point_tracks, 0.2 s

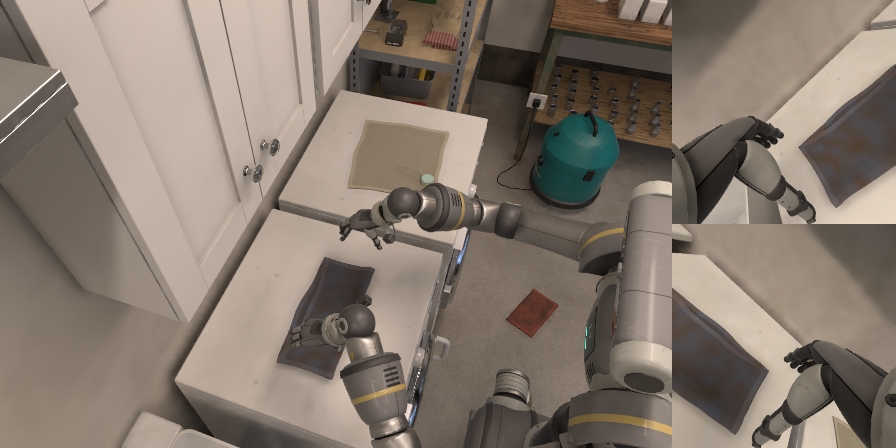R 65 46 1345, 3 63 78, -94 -25 24, 81, tips 12 -11 103, 18 89 104, 3 89 105, -11 90 103, -23 87 86. L -40 268 1171, 3 62 78, 94 26 -25, 81, tips 12 10 103, 18 -89 104, 3 -90 105, -10 -90 102, -24 -88 86. Camera 1239, -3 -62 -78
0: (360.1, 211.0, 1.252)
1: (378.2, 245.7, 1.333)
2: (341.7, 235.7, 1.357)
3: (0.012, -0.011, 0.103)
4: (0.018, 0.089, 0.104)
5: (0.003, 0.089, 0.105)
6: (-0.011, 0.090, 0.103)
7: (-0.023, 0.087, 0.086)
10: (313.9, 315.5, 1.077)
11: (338.0, 348.1, 1.159)
12: (297.0, 334.3, 1.183)
13: (0.012, 0.010, 0.103)
14: (0.018, -0.089, 0.104)
15: (0.003, -0.090, 0.105)
16: (-0.010, -0.090, 0.102)
17: (-0.024, -0.088, 0.086)

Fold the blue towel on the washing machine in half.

done
